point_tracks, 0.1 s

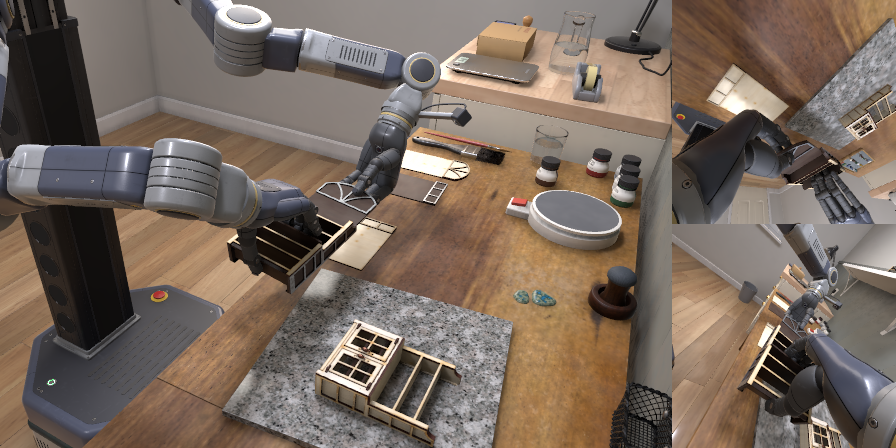R -82 28 745, 8 71 70, 53 -63 57, 61, tips 16 4 125, 21 80 125, 4 80 125, -13 80 122, -27 87 110. L 36 -46 865, -57 53 -63, -2 -78 -63, 0, tips 16 -38 124, 22 -53 125, 4 -53 125, -13 -52 122, -27 -51 110. Camera 548, 5 -84 -54
0: (258.8, 176.0, 0.661)
1: (256.5, 263.5, 0.722)
2: (291.8, 225.1, 0.768)
3: (0.016, 0.004, 0.125)
4: (0.021, 0.080, 0.125)
5: (0.004, 0.080, 0.125)
6: (-0.013, 0.080, 0.122)
7: (-0.027, 0.087, 0.110)
10: (396.0, 159.2, 0.941)
11: (358.0, 188.4, 0.859)
12: (358.0, 198.9, 0.872)
13: (0.016, -0.038, 0.124)
14: (0.022, -0.053, 0.125)
15: (0.004, -0.053, 0.125)
16: (-0.013, -0.052, 0.122)
17: (-0.027, -0.051, 0.110)

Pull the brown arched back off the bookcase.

0: (258.3, 175.8, 0.661)
1: (259.9, 259.7, 0.726)
2: (288.5, 228.5, 0.764)
3: (0.015, 0.042, 0.120)
4: (0.020, 0.056, 0.120)
5: (0.004, 0.066, 0.122)
6: (-0.012, 0.073, 0.121)
7: (-0.028, 0.089, 0.110)
10: (406.6, 149.6, 0.964)
11: (370.6, 177.2, 0.882)
12: (370.3, 187.3, 0.895)
13: (0.017, -0.057, 0.117)
14: (0.021, -0.045, 0.121)
15: (0.004, -0.048, 0.122)
16: (-0.013, -0.049, 0.120)
